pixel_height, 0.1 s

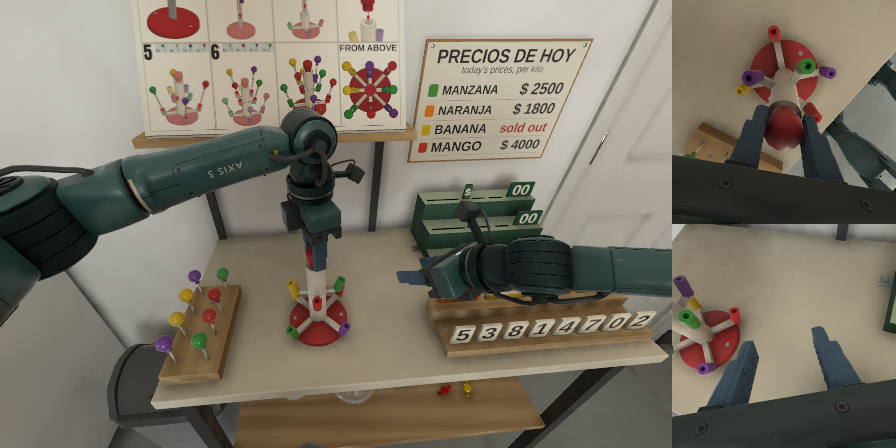R 146 365 371, -44 64 63, 82 0 58, 52. L -36 324 362, 0 100 1, 42 1 -91, 31. Base. Head -5 35. Camera 500, 0 58 82, 100 0 0

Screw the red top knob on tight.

R414269136 L314255176500504500495 B500500500
